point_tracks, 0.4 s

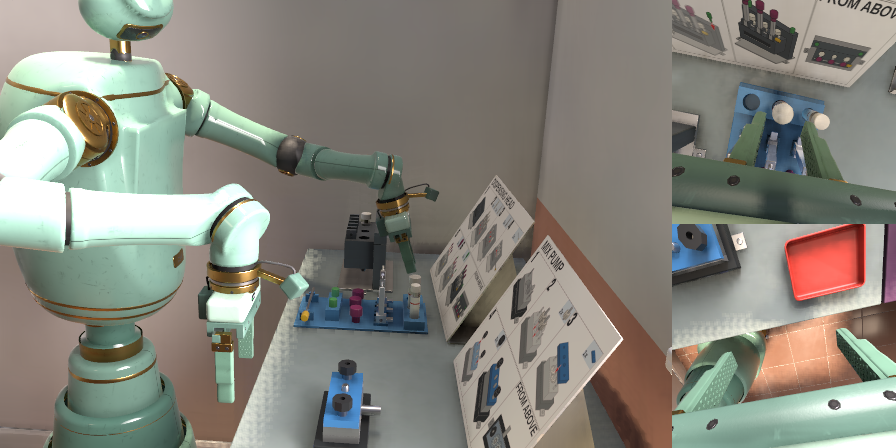R -133 195 917, -2 96 28, -8 28 -96, 110. L 160 84 1471, 29 92 26, -8 29 -95, 40. Base. Camera 1404, 2 -96 -28
0: (233.6, 285.1, 0.883)
1: (245.6, 346.7, 0.979)
2: (223.9, 393.8, 0.855)
10: (394.4, 210.4, 1.440)
11: (409.5, 267.1, 1.443)
12: (408.9, 257.4, 1.500)
base: (0.000, 0.000, 0.000)

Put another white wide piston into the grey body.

0: (233.4, 285.0, 0.883)
1: (245.5, 346.6, 0.979)
2: (223.8, 393.6, 0.855)
10: (397.4, 219.2, 1.447)
11: (412.7, 275.5, 1.449)
12: (412.0, 265.7, 1.506)
